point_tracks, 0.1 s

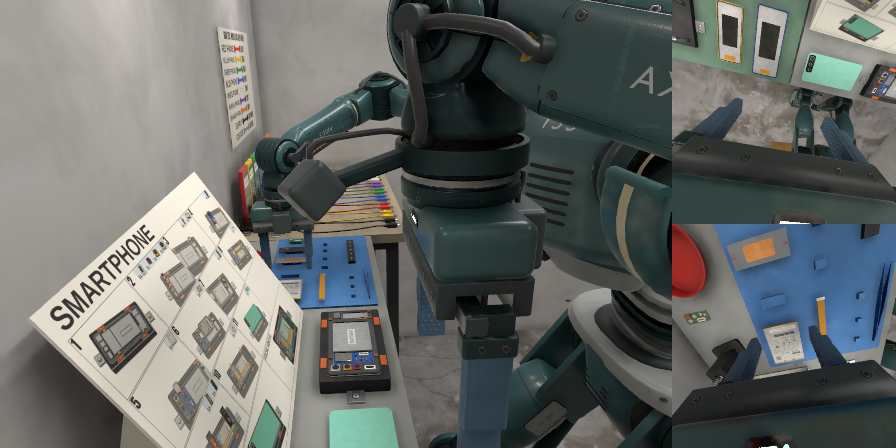R -90 75 881, 6 94 34, 100 -6 -1, 67. L 74 95 300, 5 94 35, -1 -35 94, 110. Base. Camera 1248, -5 -94 -35
0: (281.5, 202.4, 0.840)
1: (265.1, 263.5, 0.882)
2: (310.5, 260.7, 0.880)
10: (457.0, 192.2, 0.258)
11: (428.9, 315.1, 0.361)
12: (479.7, 449.7, 0.239)
base: (0.000, 0.000, 0.000)

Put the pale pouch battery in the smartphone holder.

0: (280.5, 208.3, 0.846)
1: (264.0, 268.5, 0.888)
2: (309.0, 266.0, 0.887)
10: (456.9, 192.1, 0.258)
11: (428.8, 315.1, 0.361)
12: (479.5, 449.6, 0.239)
